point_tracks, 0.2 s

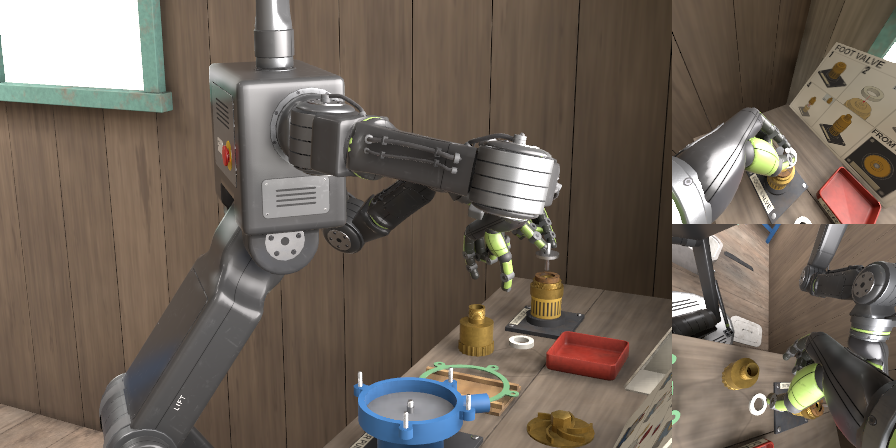R 257 89 1596, 14 93 34, -56 -21 80, 39, tips 15 10 125, 15 85 126, 6 44 74, -10 40 66, -21 39 60. L 368 32 1675, 49 80 -34, -75 19 -63, 0, tips 15 -35 125, 16 -56 127, 6 -45 64, -10 -42 57, -22 -41 52. Base. Camera 641, -2 -96 -27
0: (482.5, 209.3, 1.556)
1: (501.4, 281.1, 1.573)
2: (477.0, 272.0, 1.620)
3: (0.015, 0.010, 0.125)
4: (0.015, 0.085, 0.126)
5: (0.006, 0.044, 0.074)
6: (-0.010, 0.040, 0.066)
7: (-0.021, 0.039, 0.060)
10: (507.7, 186.8, 1.716)
11: (541.8, 242.2, 1.669)
12: (549.0, 239.8, 1.682)
13: (0.015, -0.035, 0.125)
14: (0.016, -0.056, 0.127)
15: (0.006, -0.045, 0.064)
16: (-0.010, -0.042, 0.057)
17: (-0.022, -0.041, 0.052)
base: (0.000, 0.000, 0.000)

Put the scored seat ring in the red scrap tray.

0: (485.8, 208.7, 1.566)
1: (511.0, 275.7, 1.592)
2: (491.1, 267.8, 1.635)
3: (0.016, 0.019, 0.124)
4: (0.016, 0.076, 0.125)
5: (0.006, 0.044, 0.073)
6: (-0.010, 0.040, 0.065)
7: (-0.021, 0.039, 0.059)
10: (505.2, 178.3, 1.735)
11: (539.6, 232.7, 1.689)
12: (546.4, 230.4, 1.702)
13: (0.018, -0.051, 0.120)
14: (0.019, -0.039, 0.120)
16: (-0.010, -0.043, 0.056)
17: (-0.021, -0.042, 0.051)
